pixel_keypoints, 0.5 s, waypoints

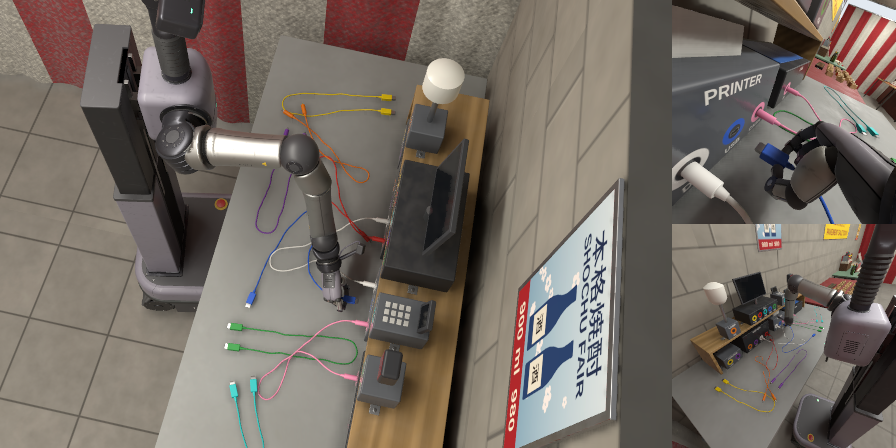R 27 204 1876, 38 48 79, -21 88 -43, 6, tips 15 25 90, 15 51 92, 5 38 53, -8 37 46. Base. Camera 1816, 7 -42 -91

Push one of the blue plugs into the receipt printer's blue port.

R502591498518613498517623500t502514493i503487492m500499501r500499501
